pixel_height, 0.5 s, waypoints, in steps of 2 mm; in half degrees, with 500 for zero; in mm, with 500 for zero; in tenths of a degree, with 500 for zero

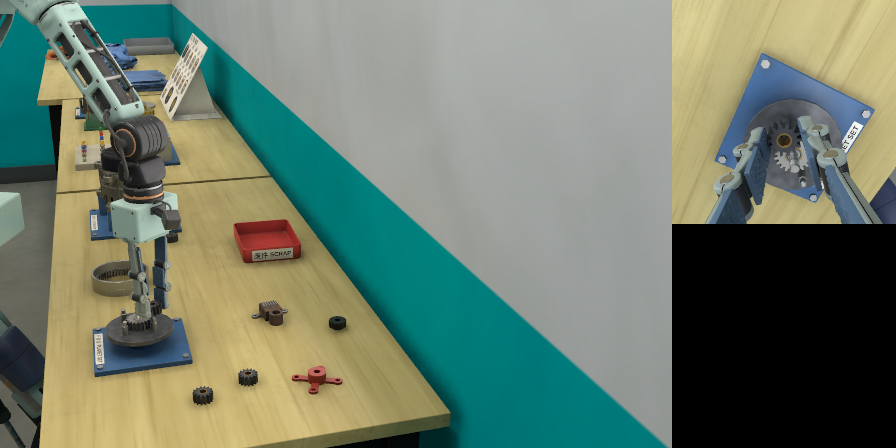R -307 605 1256, 0 100 -1, -53 0 -85, 30. Base. Camera 1486, 0 35 94, 100 -1 0

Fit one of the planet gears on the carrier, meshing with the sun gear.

R153308432500500500488
